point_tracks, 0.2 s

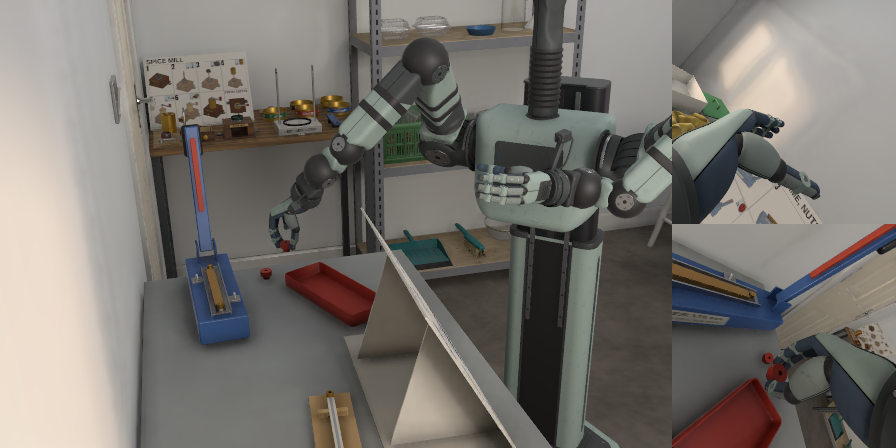R -108 42 1642, 3 93 37, -78 -21 59, 19, tips 12 22 104, 20 54 105, 5 54 105, -8 36 47. L 240 -81 1249, -97 -20 12, 18 -28 94, 81, tips 13 10 103, 18 -89 104, 3 -89 105, -11 -90 102. Base. Camera 755, -4 -93 -37
0: (281.5, 189.6, 1.598)
1: (291.4, 244.5, 1.631)
2: (277.9, 240.5, 1.654)
3: (0.012, 0.022, 0.104)
4: (0.020, 0.054, 0.105)
5: (0.005, 0.054, 0.105)
6: (-0.008, 0.036, 0.047)
10: (556.3, 187.2, 1.235)
11: (482.0, 166.7, 1.297)
12: (482.4, 180.1, 1.202)
13: (0.013, 0.010, 0.103)
14: (0.018, -0.089, 0.104)
15: (0.003, -0.089, 0.105)
16: (-0.011, -0.090, 0.102)
base: (0.000, 0.000, 0.000)

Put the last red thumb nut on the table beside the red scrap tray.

0: (305.0, 186.2, 1.615)
1: (311.0, 240.2, 1.650)
2: (304.7, 237.1, 1.668)
3: (0.013, 0.033, 0.101)
4: (0.019, 0.048, 0.104)
5: (0.005, 0.049, 0.103)
6: (-0.008, 0.035, 0.048)
10: (556.0, 186.7, 1.235)
11: (481.7, 166.4, 1.298)
12: (482.1, 179.7, 1.203)
